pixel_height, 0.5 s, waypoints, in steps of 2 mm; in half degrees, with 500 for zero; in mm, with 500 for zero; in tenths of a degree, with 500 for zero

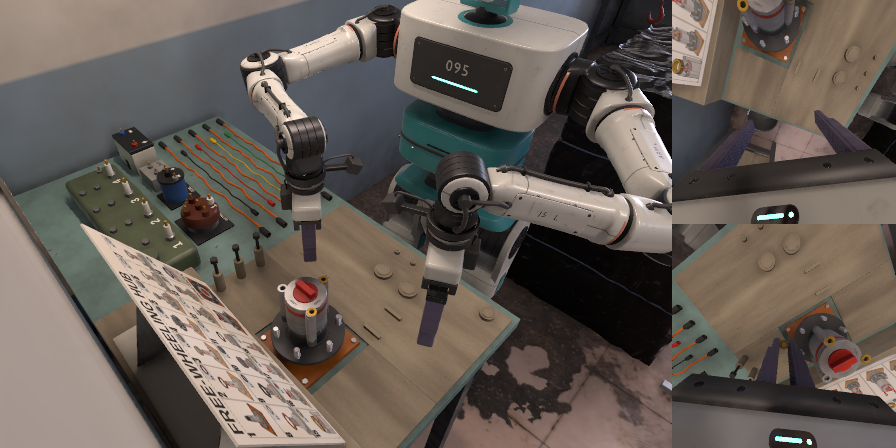R -47 636 605, 1 100 1, 6 0 -100, 16. L 160 594 438, 0 100 0, 28 0 96, 112. Base. Camera 1602, 1 68 73, 100 -1 0

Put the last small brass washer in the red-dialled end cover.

R283266505500539501496 L430307504
